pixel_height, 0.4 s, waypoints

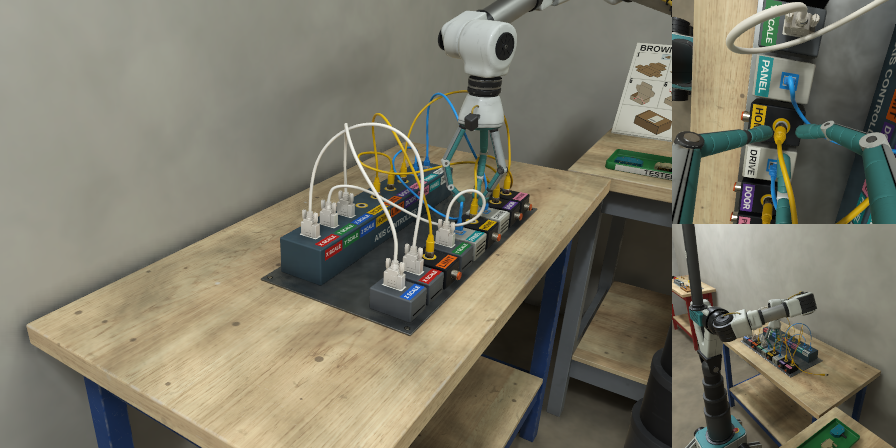R 269 438 1098, 0 100 0, -57 0 82, 29, tips 0 -21 199, 19 11 199, -18 10 199. Base. Camera 532, 0 41 91, 100 0 0

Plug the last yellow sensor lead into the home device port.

R474197094500500500471t500525494i472484491m527484491 B500500500
